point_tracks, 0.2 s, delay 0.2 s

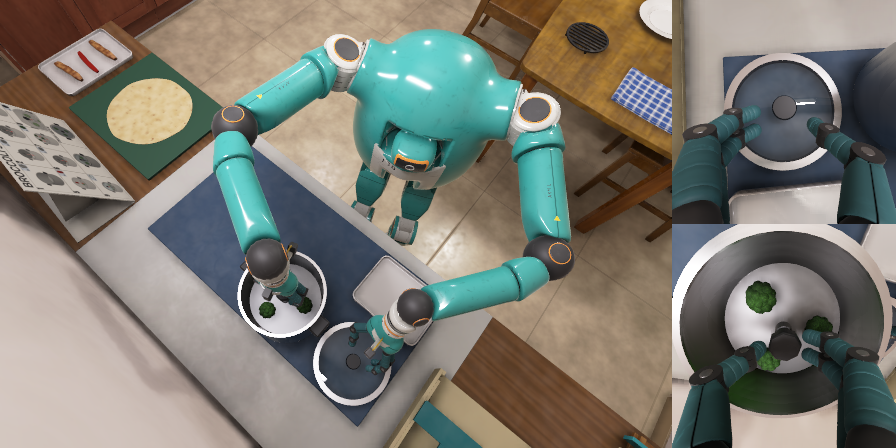R -124 159 852, -1 42 91, 93 35 -15, 39, tips 0 -28 146, 12 28 147, -12 28 147. L 66 313 887, -39 63 67, -67 -69 26, 51, tips 0 34 145, 12 -33 147, -12 -33 147. Base. Camera 1028, 4 -40 -92
0: (274.8, 276.6, 0.743)
1: (270.4, 286.5, 0.856)
2: (293.3, 296.0, 0.848)
3: (0.000, -0.028, 0.146)
4: (0.012, 0.028, 0.147)
5: (-0.012, 0.028, 0.147)
10: (386.2, 330.9, 0.807)
11: (352.1, 341.0, 0.896)
12: (372.3, 363.8, 0.878)
13: (0.000, 0.034, 0.145)
14: (0.012, -0.033, 0.147)
15: (-0.012, -0.033, 0.147)
base: (0.000, 0.000, 0.000)

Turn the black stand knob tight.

0: (275.0, 279.2, 0.741)
1: (270.2, 299.2, 0.845)
2: (293.9, 285.0, 0.858)
3: (0.000, -0.031, 0.146)
4: (0.012, 0.030, 0.147)
5: (-0.012, 0.030, 0.146)
10: (386.2, 330.9, 0.807)
11: (352.1, 341.0, 0.896)
12: (372.3, 363.9, 0.878)
13: (0.000, 0.035, 0.145)
14: (0.012, -0.034, 0.147)
15: (-0.012, -0.034, 0.147)
